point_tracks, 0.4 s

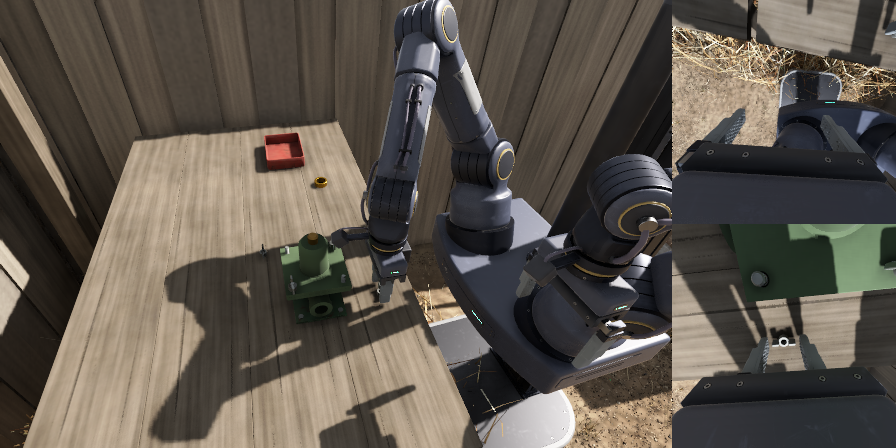R 91 127 789, -1 75 66, -20 -65 73, 44. L 306 138 552, 0 75 66, -29 -64 72, 110. Base. Camera 641, 0 -75 -66
0: (385.3, 243.4, 0.709)
1: (384.5, 298.1, 0.766)
2: (375.6, 273.8, 0.813)
10: (587.6, 263.0, 0.472)
11: (522.0, 286.2, 0.599)
12: (585.2, 361.5, 0.505)
base: (0.000, 0.000, 0.000)

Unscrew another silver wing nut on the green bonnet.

0: (368.1, 214.1, 0.650)
1: (368.4, 275.7, 0.707)
2: (359.8, 250.9, 0.754)
10: (587.7, 262.8, 0.473)
11: (522.1, 286.1, 0.599)
12: (585.4, 361.4, 0.505)
